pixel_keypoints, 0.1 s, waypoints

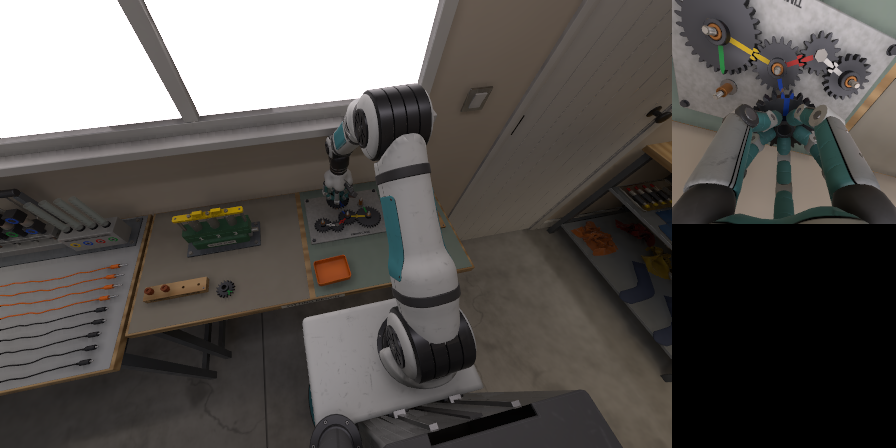R 7 -108 998, -1 52 85, -92 -34 20, 21, tips 0 -18 146, 18 -5 146, 11 15 146, -11 15 146, -17 -6 146. Base. Head -12 56. Camera 854, 0 -56 -83

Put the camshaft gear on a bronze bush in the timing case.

R499424507503456510496454505t500519488i476508484m483477481r516479483l525507483 B500499500 E495500
